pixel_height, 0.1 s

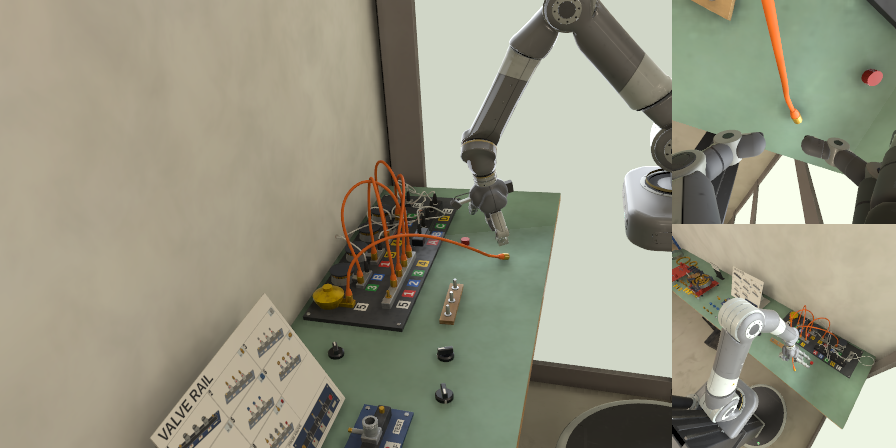R 331 910 1609, 17 98 10, -10 -9 99, 38, tips 0 -32 158, 30 125 157, 0 29 160, -30 122 159. Base. Camera 1019, -6 46 89, 99 12 0

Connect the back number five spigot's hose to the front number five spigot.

R494233099501500500499t500499501i500500500m500500500r500503497 B500500500
